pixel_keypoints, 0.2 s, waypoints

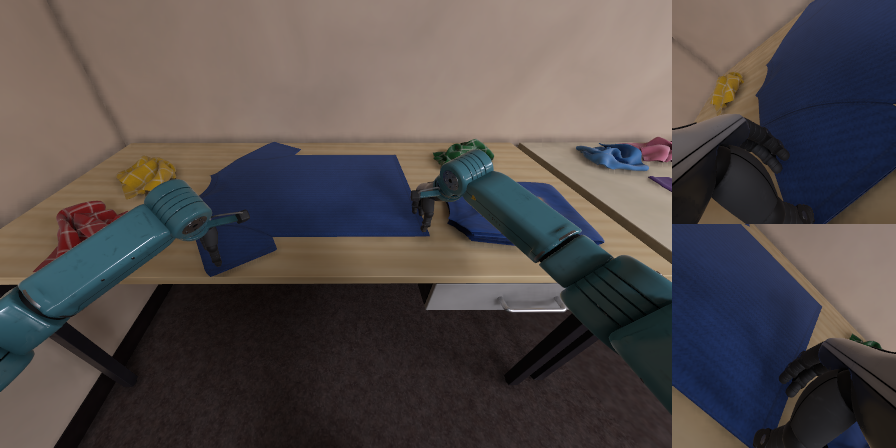R 226 -14 681, 0 77 64, 0 -64 77, 54, tips 15 15 124, 21 88 126, 4 79 125. L -280 64 586, 0 76 64, 54 54 -64, 53, tips 15 -15 124, 21 -86 126, 4 -79 125. Base. Head 0 40. Camera 1241, 0 -77 -64

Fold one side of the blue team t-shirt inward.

R594432500587502505580480495t500509499i500496500m500497499 L359478500381553505374528495t501489499i500504500m500504499 B500500500
